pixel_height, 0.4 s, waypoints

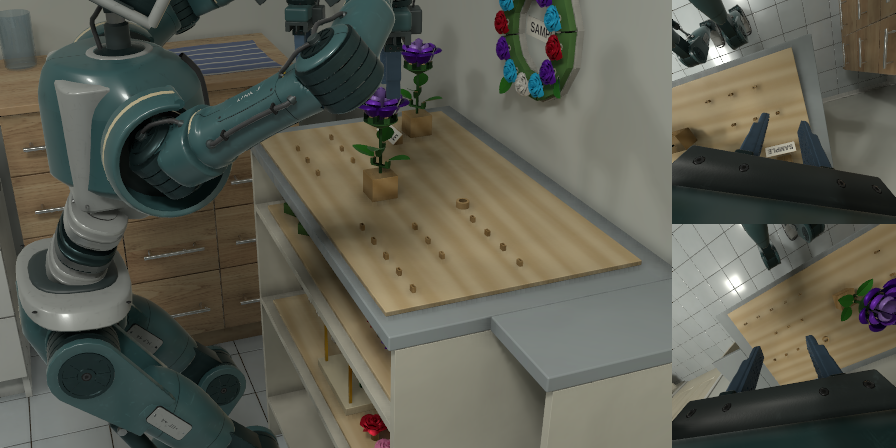R 75 423 1309, 1 100 1, -7 -1 100, 60. L -76 534 1815, 0 100 0, 19 0 98, 41. Base. Camera 713, -1 45 89, 100 2 0

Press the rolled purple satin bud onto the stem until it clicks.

R390083291499500500500 L303059179
